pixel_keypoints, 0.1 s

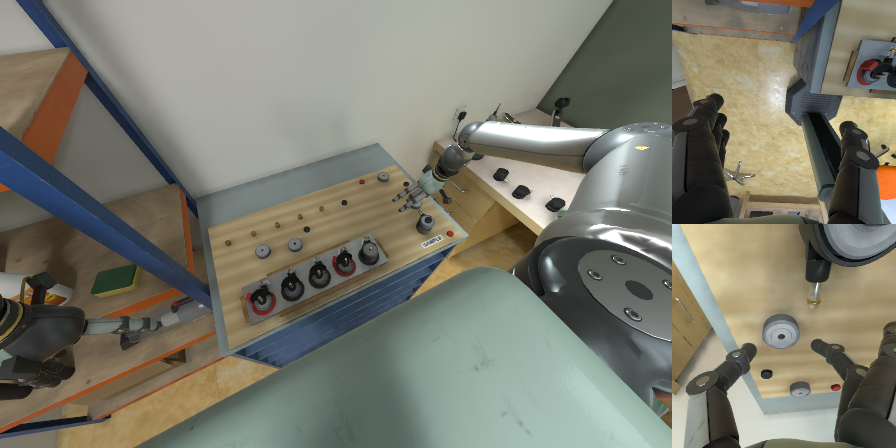R 317 -101 863, -15 41 90, -89 34 -30, 63, tips 0 -41 145, 23 102 129, 0 39 147, -23 102 129. L -410 214 395, 0 58 81, 90 -35 25, 126, tips 0 76 145, 23 -74 147, 0 -74 147, -23 -74 147. Base. Camera 1552, 0 -58 -81

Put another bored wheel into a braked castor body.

R596438521587460517572468521t500505500i500500500m500495500r500500500 L193660501 B500500500
